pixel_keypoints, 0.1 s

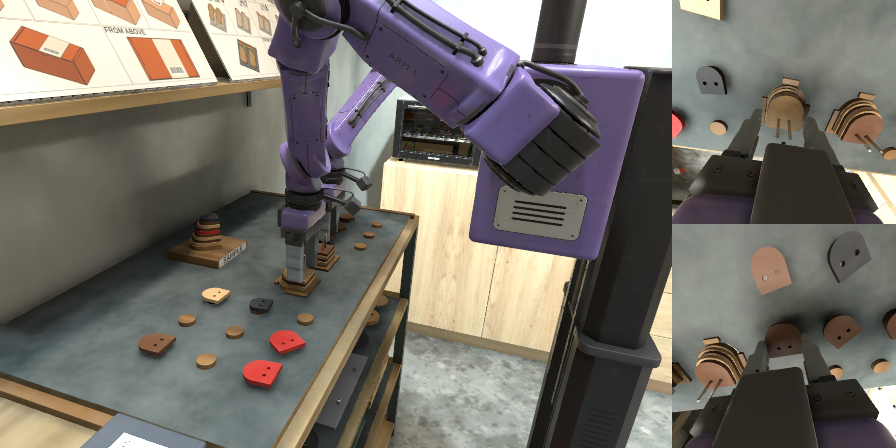R -19 17 1084, -4 93 36, 32 -33 89, 47. L -63 81 872, -5 93 36, 33 -32 89, 61. Base. Camera 443, 4 -93 -36

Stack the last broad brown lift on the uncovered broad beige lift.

R492413471485496475494483470 L468442465476525467455548467 B500500500
